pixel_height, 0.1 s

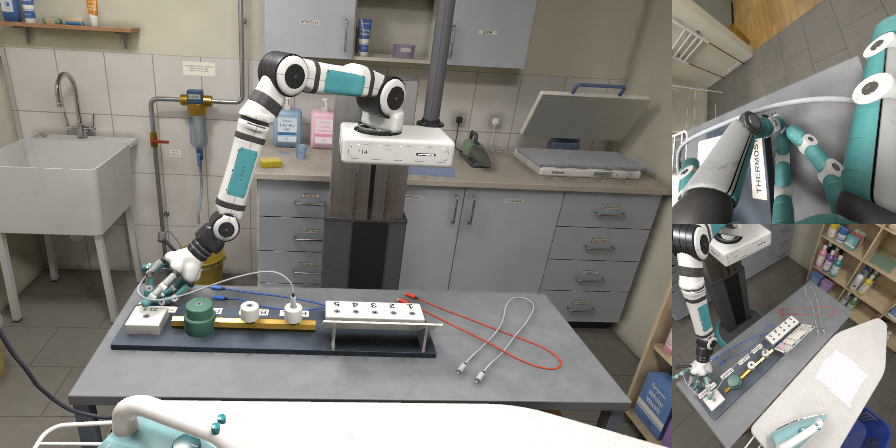R -422 687 1051, -66 67 -33, 66 73 14, 8, tips 0 -12 146, 112 -37 129, 8 6 145, -9 9 147, -113 -36 129. Base. Camera 706, 2 40 92, 100 -6 0

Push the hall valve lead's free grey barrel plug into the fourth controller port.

R152296018500500500492t500506497i494502505m495499499r505496497l506502505 B500500500
